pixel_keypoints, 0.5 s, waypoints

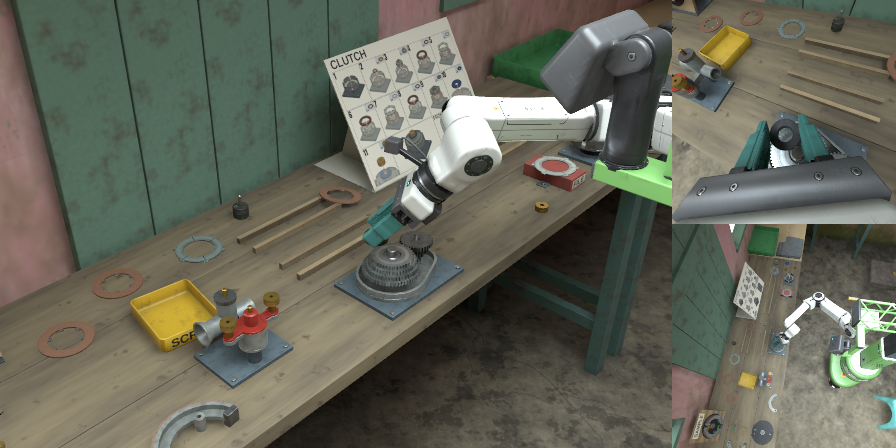R 67 10 1273, -65 56 51, 20 -53 83, 40. Base. Camera 1625, -2 -85 -53

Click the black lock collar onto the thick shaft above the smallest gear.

R604453512552526514556503508 B500500500
